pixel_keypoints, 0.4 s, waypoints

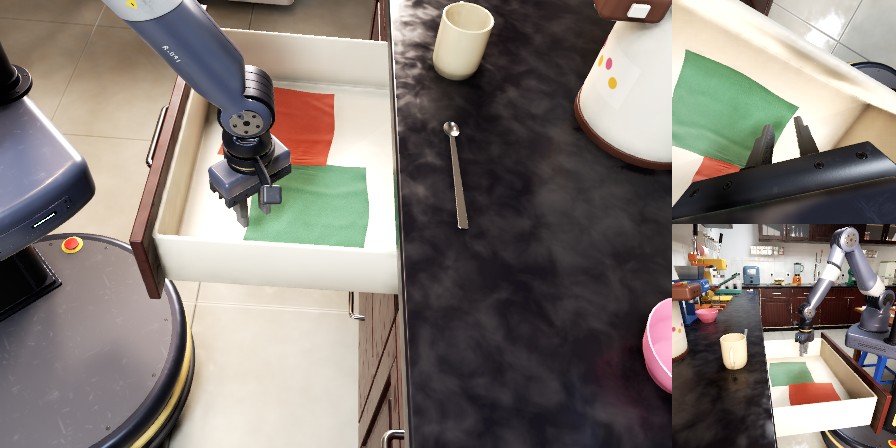R -127 -19 897, -7 59 80, -75 50 -43, 30. Camera 1448, 8 -59 -80

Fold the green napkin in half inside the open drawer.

R413444550429504544403526545
